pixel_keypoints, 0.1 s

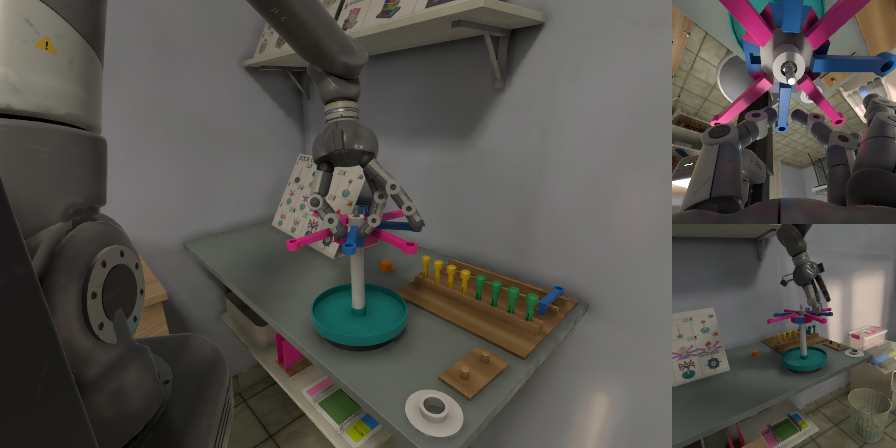R 27 4 593, 9 100 3, 98 -8 -19, 18, tips 0 -21 175, 30 108 169, 0 20 178, -30 108 169. Base. Camera 444, -4 -94 -33

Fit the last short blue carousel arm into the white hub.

R516375481510483487535480484t500499500i500512491m500500500r500515489 B500500500
